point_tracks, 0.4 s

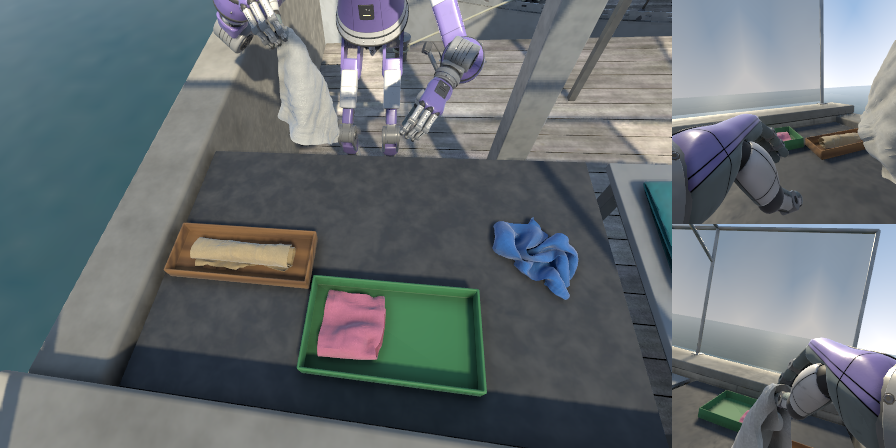R -114 -396 747, 50 81 31, -19 44 -88, 0, tips 16 44 122, 21 57 125, 5 55 125, -13 51 121. L 182 -252 918, -53 61 59, 18 -60 78, 50, tips 15 -14 124, 21 -79 125, 4 -79 125, -13 -80 122. Base. Camera 1647, -11 -52 -85
0: (248.6, -22.6, 0.710)
1: (282.5, 35.7, 0.756)
2: (279.5, 35.5, 0.738)
3: (0.016, 0.044, 0.122)
4: (0.021, 0.057, 0.125)
5: (0.005, 0.055, 0.125)
6: (-0.013, 0.051, 0.121)
10: (437.3, 87.0, 0.848)
11: (405.3, 120.9, 0.945)
12: (404.7, 131.1, 0.891)
13: (0.015, -0.014, 0.124)
14: (0.021, -0.079, 0.125)
15: (0.004, -0.079, 0.125)
16: (-0.013, -0.080, 0.122)
base: (0.000, 0.000, 0.000)

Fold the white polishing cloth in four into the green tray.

0: (248.6, -22.6, 0.710)
1: (282.6, 35.7, 0.756)
2: (279.5, 35.5, 0.738)
3: (0.019, 0.067, 0.110)
4: (0.020, 0.040, 0.118)
5: (0.005, 0.047, 0.121)
10: (437.3, 87.0, 0.848)
11: (405.3, 120.8, 0.946)
12: (404.7, 131.1, 0.891)
